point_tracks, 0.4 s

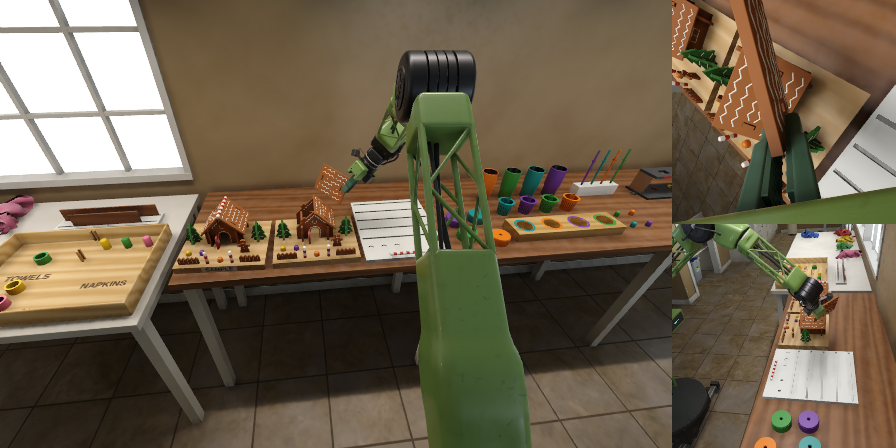R 28 -120 1150, -60 62 50, 55 -13 83, 6. Base. Camera 757, 0 -80 -60
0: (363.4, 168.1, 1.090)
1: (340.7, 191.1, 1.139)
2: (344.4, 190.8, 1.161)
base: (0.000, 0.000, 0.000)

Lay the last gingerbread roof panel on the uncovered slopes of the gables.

0: (349.8, 168.7, 1.041)
1: (324.6, 189.0, 1.096)
2: (328.6, 190.1, 1.111)
